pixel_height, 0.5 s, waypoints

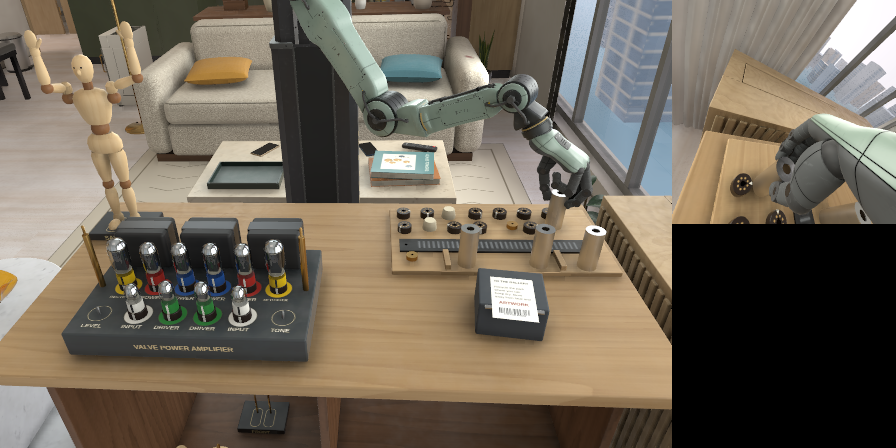R 492 611 1054, 0 100 0, 83 0 -56, 30, tips 19 32 148, 31 81 150, 8 81 149, -14 48 76. Base. Camera 703, -2 53 85, 100 4 0

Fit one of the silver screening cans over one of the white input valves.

R555187118500502500484t505540483i498479493m499481492r500501494 B500500500
